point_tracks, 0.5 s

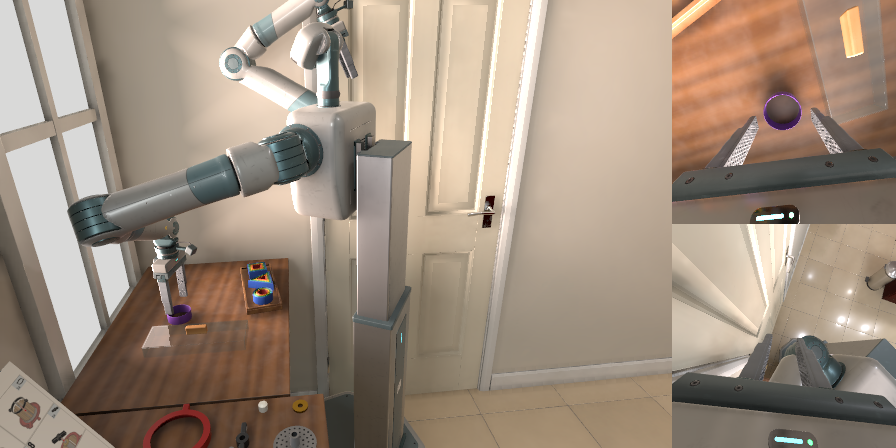R 52 -510 1444, 41 79 45, 29 36 -89, 41. L -515 250 1375, 1 93 38, -10 38 -92, 93. Base. Camera 807, -2 -93 -38
0: (335.7, 37.8, 1.390)
1: (347.4, 72.3, 1.471)
2: (353.2, 73.2, 1.417)
10: (169.9, 267.4, 1.330)
11: (167.6, 310.3, 1.323)
12: (183.1, 291.2, 1.427)
base: (0.000, 0.000, 0.000)

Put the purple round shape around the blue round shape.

0: (335.8, 37.8, 1.390)
1: (347.5, 72.3, 1.472)
2: (353.2, 73.2, 1.417)
10: (171.5, 274.9, 1.342)
11: (169.8, 317.0, 1.338)
12: (184.5, 298.2, 1.438)
